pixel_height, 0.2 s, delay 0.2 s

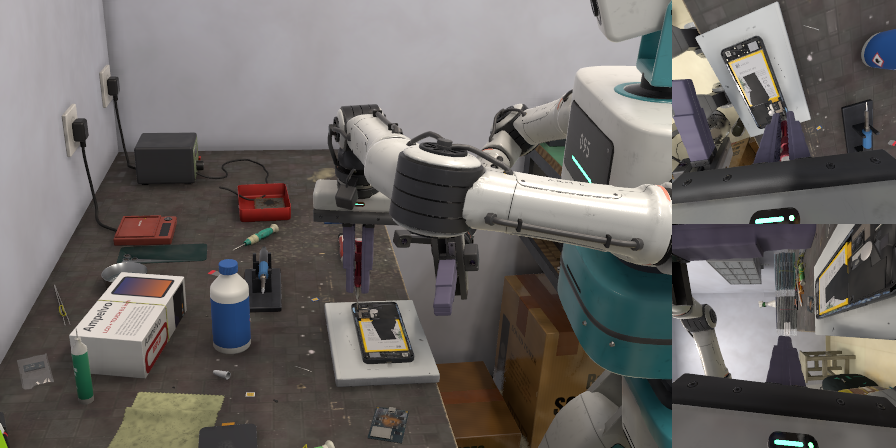R 160 560 978, -20 5 -98, 17 99 2, 0. L 40 571 1064, 1 99 11, -100 0 9, 11. Base. Camera 646, 0 41 91, 100 -1 0

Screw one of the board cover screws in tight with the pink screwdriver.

R442304086500500500501 L358281076500393500489 B500500500
